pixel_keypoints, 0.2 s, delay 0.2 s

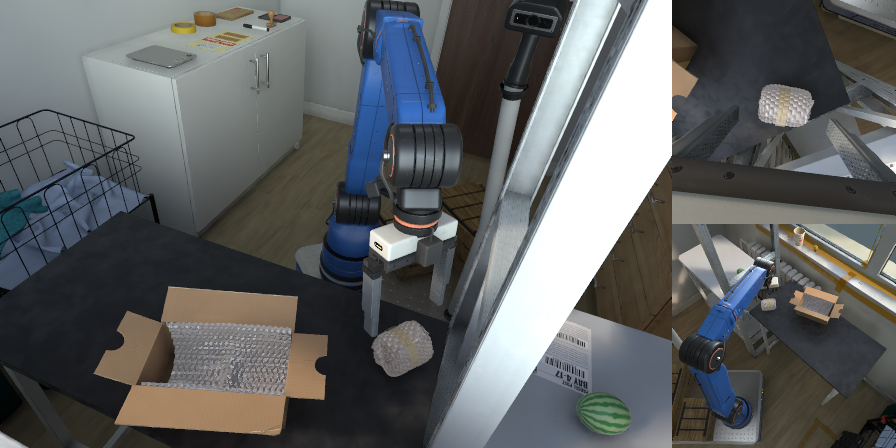R 115 143 710, 0 86 52, 85 -27 45, 128. Camera 659, 8 -78 -62

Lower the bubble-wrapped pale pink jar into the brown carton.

R572591552530697549598648545
